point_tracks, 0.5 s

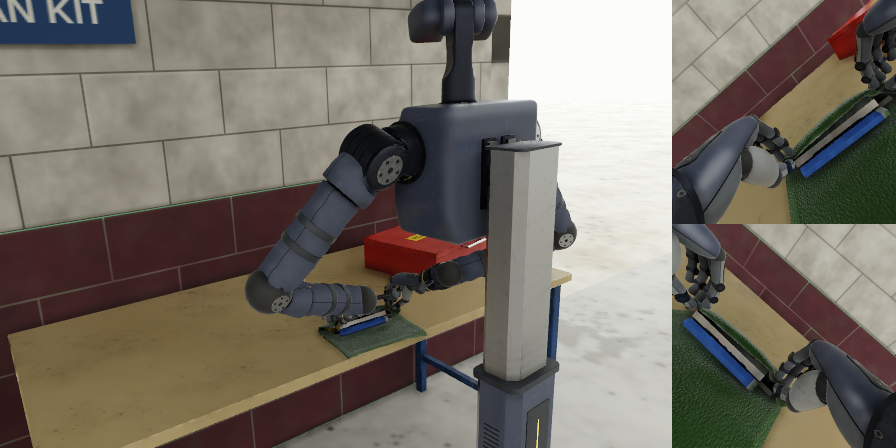R 168 238 1609, -30 81 51, -70 -55 46, 5, tips 16 39 123, 21 60 126, 4 58 125, -13 58 121, -28 59 110. L 10 268 1507, -14 77 62, 38 62 -68, 5, tips 16 -39 123, 21 -59 125, 4 -58 125, -12 -56 122, -28 -59 110. Base. Camera 697, -4 -97 -25
0: (406.3, 272.6, 1.547)
1: (394.7, 305.9, 1.603)
2: (388.5, 300.8, 1.614)
3: (0.016, 0.039, 0.123)
4: (0.021, 0.060, 0.126)
5: (0.004, 0.058, 0.125)
6: (-0.013, 0.058, 0.121)
7: (-0.028, 0.059, 0.110)
10: (345.1, 289.3, 1.432)
11: (340.2, 322.6, 1.498)
12: (336.8, 316.0, 1.515)
13: (0.016, -0.039, 0.123)
14: (0.021, -0.059, 0.125)
15: (0.004, -0.058, 0.125)
16: (-0.012, -0.056, 0.122)
17: (-0.028, -0.059, 0.110)
base: (0.000, 0.000, 0.000)

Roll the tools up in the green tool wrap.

0: (408.7, 274.2, 1.538)
1: (404.0, 312.0, 1.580)
2: (392.2, 304.3, 1.603)
3: (0.015, 0.027, 0.125)
4: (0.021, 0.066, 0.125)
5: (0.004, 0.067, 0.125)
6: (-0.013, 0.067, 0.121)
7: (-0.028, 0.069, 0.110)
10: (348.4, 290.7, 1.425)
11: (347.2, 330.2, 1.471)
12: (340.5, 319.6, 1.504)
13: (0.015, -0.027, 0.124)
14: (0.021, -0.067, 0.125)
15: (0.004, -0.067, 0.125)
16: (-0.012, -0.067, 0.122)
17: (-0.028, -0.070, 0.110)
